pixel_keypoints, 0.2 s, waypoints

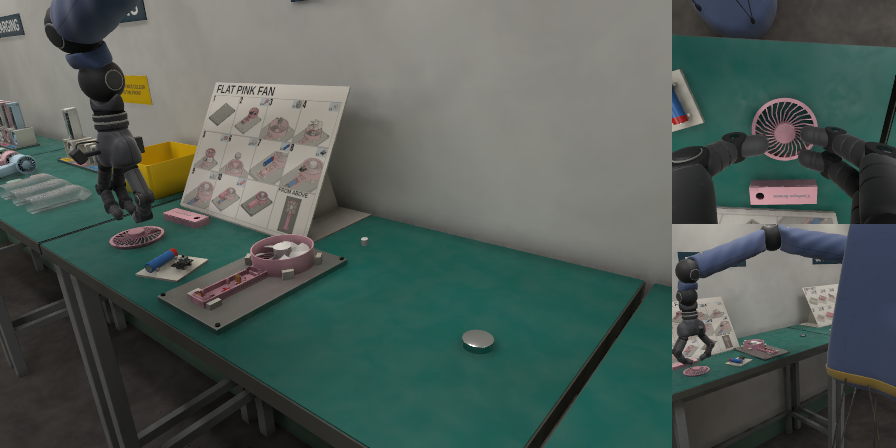R -400 -12 1016, 7 93 36, -72 -20 66, 35, tips 0 -29 159, 15 28 160, -15 28 160. Base. Camera 376, -7 -93 -36

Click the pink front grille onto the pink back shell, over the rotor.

R284404501304497502292489499t500500500i500500500m500500500 B500500500
